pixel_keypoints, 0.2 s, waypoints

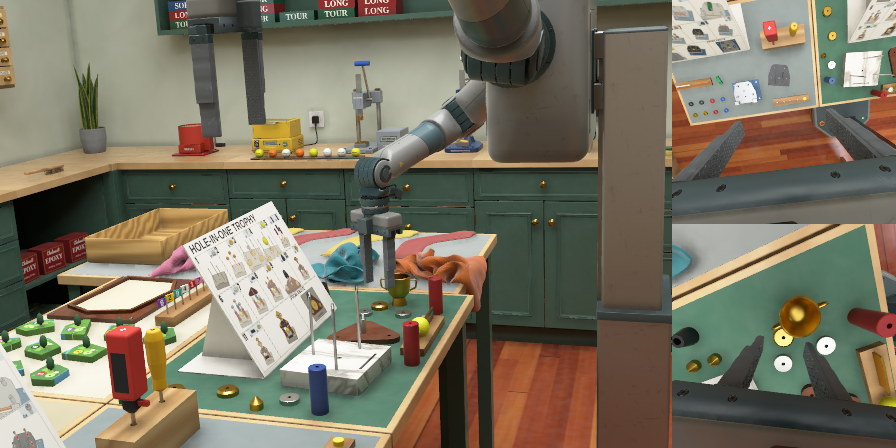R 102 133 1986, 6 97 22, 65 13 -75, 62. L -138 -140 1145, 6 97 22, 34 -23 91, 128. Base. Camera 642, -6 -97 -22

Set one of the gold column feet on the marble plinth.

R539517501530585501554595501 L391212500422337500374356500 B500500500
